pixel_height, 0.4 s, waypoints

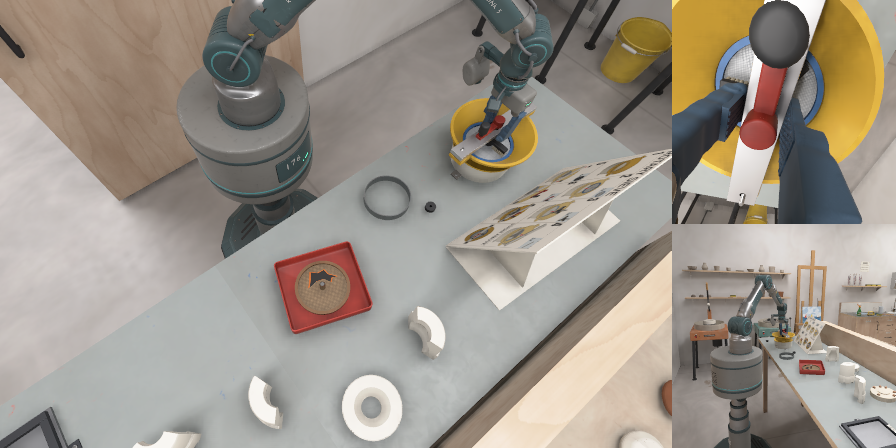R 386 802 678, 1 100 0, -60 0 80, 35. Base. Camera 928, 0 90 45, 100 0 0

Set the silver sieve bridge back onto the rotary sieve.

R488124124500500501512 B500500500
